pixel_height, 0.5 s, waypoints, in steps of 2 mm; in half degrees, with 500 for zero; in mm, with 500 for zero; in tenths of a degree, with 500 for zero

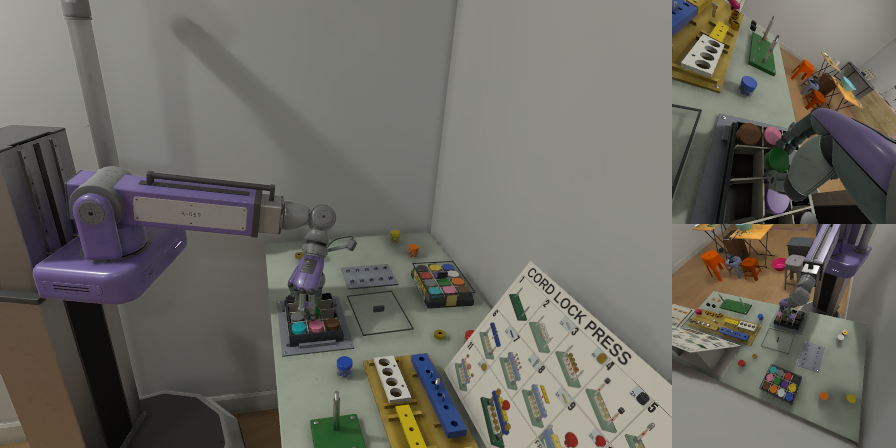R -48 679 924, 3 100 -1, -34 0 -94, 32, tips 14 21 122, 24 68 123, 5 68 123, -8 29 65, -18 31 56. Base. Camera 1539, 1 43 90, 100 -1 0

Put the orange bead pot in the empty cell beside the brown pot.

R316299441500495500522t501492500i500513500m501513500r500502510l500500512 B500500500
